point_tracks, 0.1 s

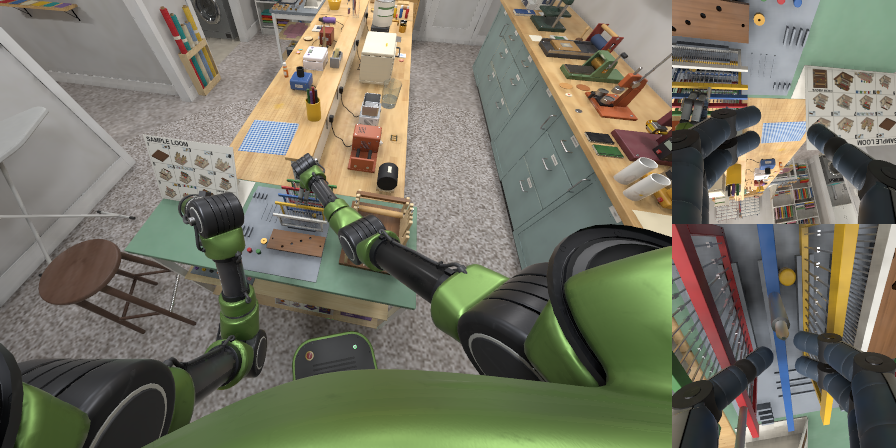R -134 -116 976, -20 57 80, -18 78 -60, 17, tips 0 -18 146, 12 16 147, -12 16 147. L -324 -39 636, -14 -5 99, -98 -14 -14, 38, tips 0 28 146, 12 -27 147, -12 -27 147. Base. Camera 899, 0 -52 -85
0: (306.9, 175.9, 0.880)
1: (305.3, 193.3, 0.987)
2: (303.1, 199.3, 0.964)
3: (0.000, -0.018, 0.146)
4: (0.012, 0.016, 0.147)
5: (-0.012, 0.016, 0.147)
10: (201.5, 208.6, 0.517)
11: (209.9, 207.7, 0.632)
12: (231.3, 210.7, 0.640)
13: (0.000, 0.028, 0.146)
14: (0.012, -0.027, 0.147)
15: (-0.012, -0.027, 0.147)
base: (0.000, 0.000, 0.000)

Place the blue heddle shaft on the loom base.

0: (307.0, 176.2, 0.882)
1: (305.3, 193.7, 0.988)
2: (303.3, 199.3, 0.967)
3: (0.000, -0.015, 0.146)
4: (0.012, 0.015, 0.147)
5: (-0.012, 0.014, 0.147)
10: (201.6, 208.6, 0.517)
11: (209.9, 207.7, 0.631)
12: (231.4, 210.8, 0.640)
14: (0.012, -0.027, 0.146)
15: (-0.012, -0.028, 0.147)
